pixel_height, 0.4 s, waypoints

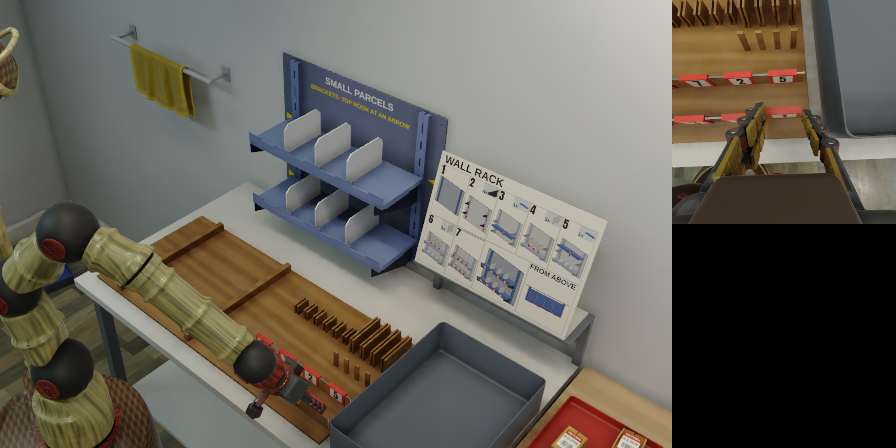R -48 1331 1130, 35 85 39, 74 0 -67, 49. Camera 1425, 0 60 80, 100 -1 0

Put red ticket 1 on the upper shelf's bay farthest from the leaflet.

R303365153500500500489
